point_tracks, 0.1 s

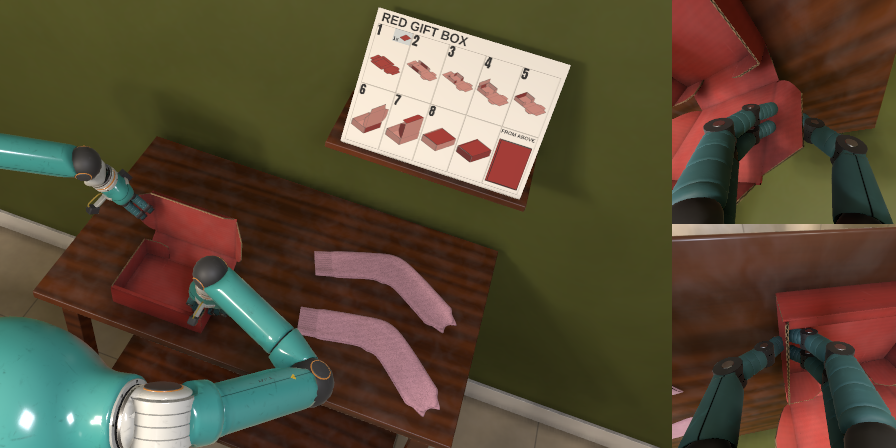R -296 198 1669, -18 42 89, -91 -40 0, 0, tips 0 -7 145, 12 7 146, -12 7 146. L -470 -43 1732, 27 36 89, -66 -60 45, 17, tips 0 19 146, 12 -15 146, -12 -16 147. Base. Camera 1455, 13 -66 -74
0: (208.4, 291.0, 1.562)
1: (211.2, 310.1, 1.669)
2: (203.3, 306.6, 1.669)
3: (0.000, -0.007, 0.145)
4: (0.012, 0.007, 0.146)
5: (-0.012, 0.007, 0.146)
10: (112.5, 184.5, 1.625)
11: (135.7, 200.5, 1.740)
12: (144.0, 209.6, 1.724)
13: (0.000, 0.019, 0.146)
14: (0.012, -0.015, 0.146)
15: (-0.012, -0.016, 0.147)
base: (0.000, 0.000, 0.000)

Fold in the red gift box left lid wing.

0: (208.4, 290.4, 1.561)
1: (211.2, 309.3, 1.668)
2: (203.3, 305.8, 1.668)
3: (0.000, 0.012, 0.135)
4: (0.012, -0.008, 0.139)
5: (-0.012, -0.012, 0.137)
10: (115.5, 188.1, 1.617)
11: (137.1, 203.3, 1.732)
12: (143.4, 208.1, 1.724)
13: (0.000, 0.015, 0.145)
14: (0.012, -0.015, 0.147)
15: (-0.012, -0.014, 0.146)
